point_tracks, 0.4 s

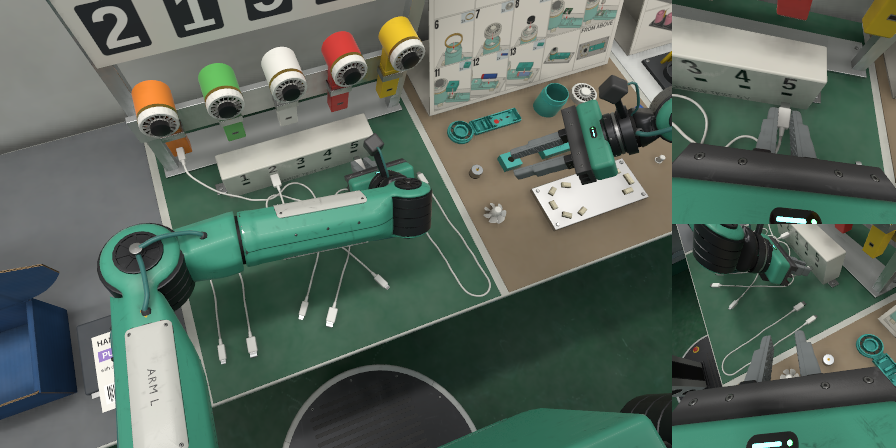R 299 -99 680, -78 23 58, 0 -93 38, 27. L 50 -112 815, -28 -43 86, 94 -30 16, 15. Base. Camera 766, 3 -37 -93
0: (606.1, 135.5, 0.611)
1: (522.7, 174.4, 0.672)
2: (518.0, 149.2, 0.689)
10: (384.4, 186.7, 0.712)
11: (369.1, 162.4, 0.818)
12: (352.4, 167.5, 0.813)
base: (0.000, 0.000, 0.000)

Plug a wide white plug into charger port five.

10: (383.8, 183.4, 0.718)
11: (364.0, 158.8, 0.820)
12: (354.4, 161.9, 0.817)
